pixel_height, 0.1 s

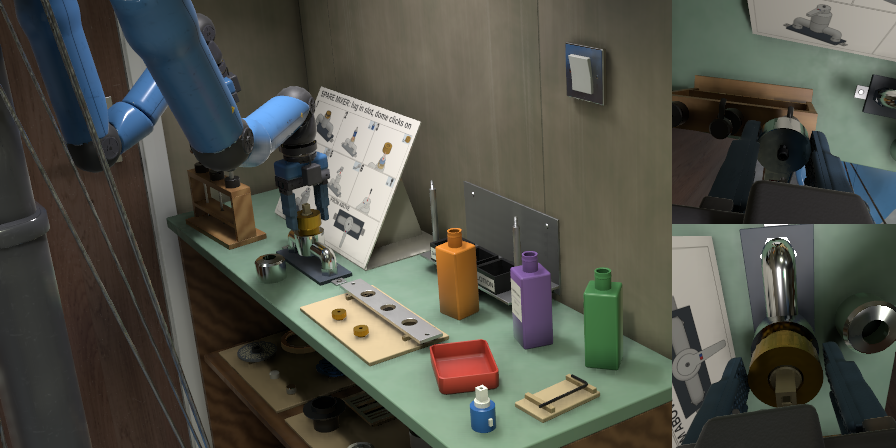R -128 702 1915, 0 100 0, -83 0 -56, 61. L -276 564 2097, 16 97 19, 47 10 -88, 38. Base. Camera 801, -4 35 94, 99 10 0

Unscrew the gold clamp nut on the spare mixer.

R307217099500554500500 L230130237500500500490 B500500500
